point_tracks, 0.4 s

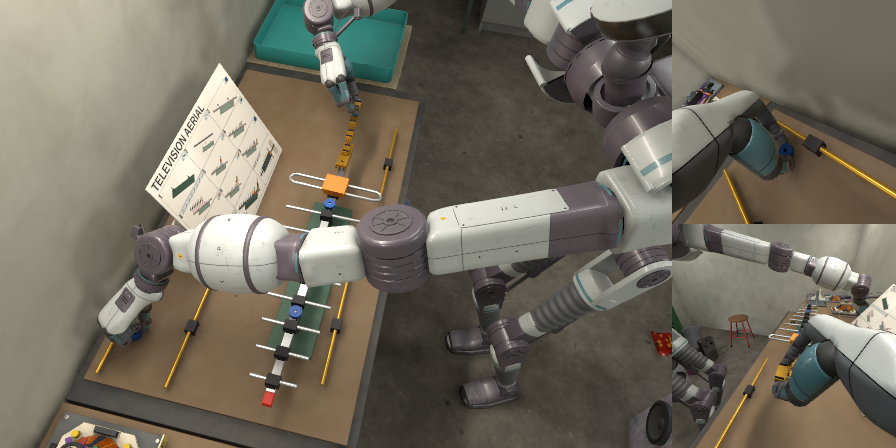R 49 -308 1414, 46 74 50, -23 63 -74, 15, tips 22 33 153, 23 81 154, 9 56 79. L -433 233 1160, -5 59 80, 68 -57 46, 10, tips 22 -36 153, 23 -77 155, 9 -56 78. Base. Camera 1119, 5 -59 -80
0: (332.6, 64.5, 1.354)
1: (354.9, 101.9, 1.427)
2: (352.2, 108.3, 1.401)
3: (0.022, 0.033, 0.153)
4: (0.023, 0.081, 0.154)
5: (0.009, 0.056, 0.079)
10: (118.1, 305.5, 1.063)
11: (139.3, 327.1, 1.167)
12: (127.3, 336.4, 1.153)
13: (0.022, -0.036, 0.153)
14: (0.023, -0.077, 0.155)
15: (0.009, -0.056, 0.078)
base: (0.000, 0.000, 0.000)

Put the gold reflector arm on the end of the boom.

0: (332.2, 65.9, 1.352)
1: (354.0, 104.6, 1.419)
2: (352.5, 108.3, 1.404)
3: (0.022, 0.042, 0.151)
4: (0.024, 0.073, 0.152)
5: (0.009, 0.056, 0.078)
10: (118.1, 305.7, 1.064)
11: (137.3, 328.8, 1.165)
12: (129.4, 335.0, 1.156)
13: (0.024, -0.048, 0.151)
14: (0.025, -0.067, 0.152)
15: (0.009, -0.056, 0.079)
